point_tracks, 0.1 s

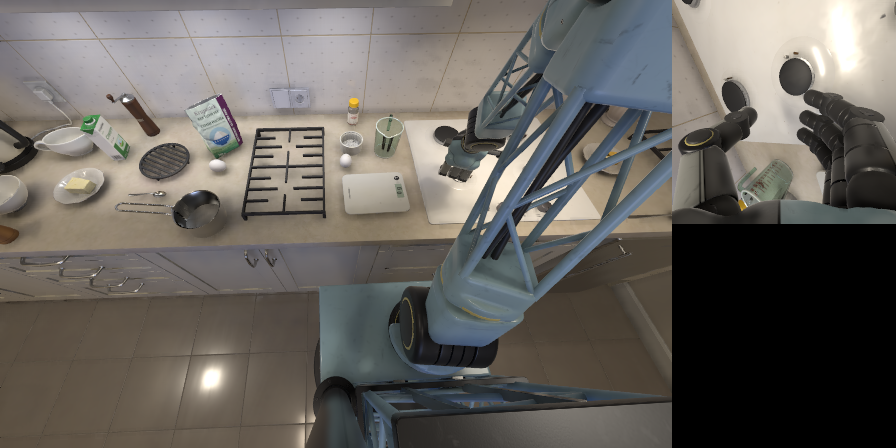R 402 -213 833, 23 1 97, -32 94 7, 57, tips 0 -49 176, 30 34 178, 0 32 179, -30 31 178. Base. Camera 713, 0 -49 -87
0: (465.5, 148.5, 0.716)
1: (459.4, 148.1, 0.830)
2: (451.2, 170.3, 0.836)
3: (0.000, -0.049, 0.176)
4: (0.030, 0.034, 0.178)
5: (0.000, 0.032, 0.179)
6: (-0.030, 0.031, 0.178)
base: (0.000, 0.000, 0.000)

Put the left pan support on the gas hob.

0: (455.5, 150.2, 0.714)
1: (452.3, 152.7, 0.827)
2: (441.4, 168.8, 0.835)
3: (0.000, -0.037, 0.176)
4: (0.030, 0.028, 0.178)
5: (0.000, 0.027, 0.179)
6: (-0.030, 0.027, 0.178)
